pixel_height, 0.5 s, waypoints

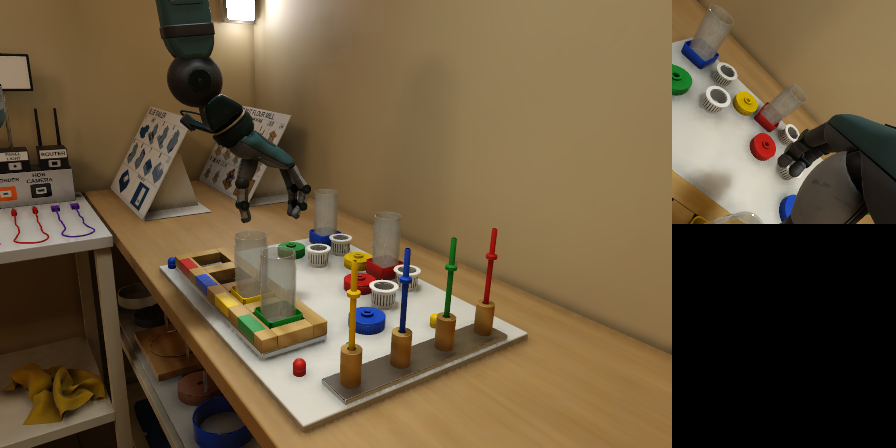R -102 236 820, 3 100 -6, 87 1 49, 67, tips 15 6 124, 21 87 125, 4 87 125. Base. Camera 418, 1 30 96, 100 -2 0

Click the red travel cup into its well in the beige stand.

R368197178483463485499t500501500i500501500m500500500 B500500500
